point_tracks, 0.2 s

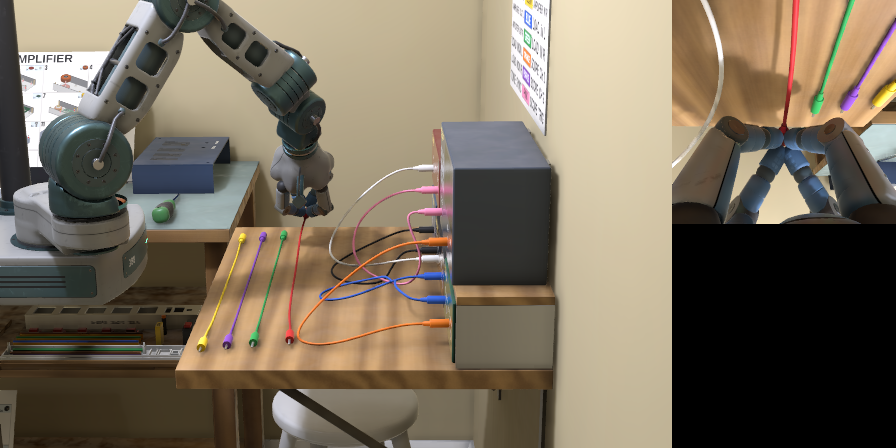R -54 -34 2004, 3 59 81, -69 -57 44, 6, tips 0 -15 155, 13 0 155, 0 10 153, -9 0 153. Base. Camera 604, -2 -96 -29
0: (301.0, 161.3, 1.907)
1: (309.8, 207.9, 1.998)
2: (300.0, 199.9, 2.010)
3: (0.000, -0.015, 0.155)
4: (0.013, 0.000, 0.155)
5: (0.000, 0.010, 0.153)
6: (-0.009, 0.000, 0.153)
base: (0.000, 0.000, 0.000)

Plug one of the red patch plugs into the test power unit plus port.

0: (301.5, 149.0, 1.901)
1: (309.3, 195.5, 1.993)
2: (301.7, 189.3, 2.002)
3: (0.000, -0.008, 0.151)
4: (0.001, 0.000, 0.147)
5: (0.000, 0.001, 0.148)
6: (0.000, 0.000, 0.147)
